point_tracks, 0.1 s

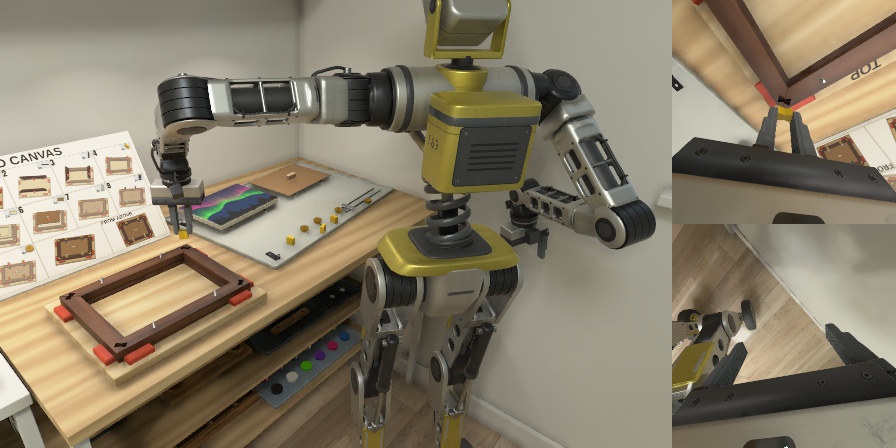R 509 99 1264, 16 86 48, 93 -29 20, 110. L -370 11 1123, -3 89 46, -100 1 -8, 19. Base. Camera 637, 4 -89 -46
0: (522.9, 221.4, 1.207)
1: (501.0, 266.7, 1.251)
2: (541.6, 252.1, 1.278)
10: (175.9, 181.6, 1.067)
11: (173.9, 227.5, 1.121)
12: (190.4, 227.4, 1.124)
base: (0.000, 0.000, 0.000)

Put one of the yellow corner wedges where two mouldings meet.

10: (176.6, 187.7, 1.068)
11: (178.5, 233.3, 1.123)
12: (187.1, 233.2, 1.125)
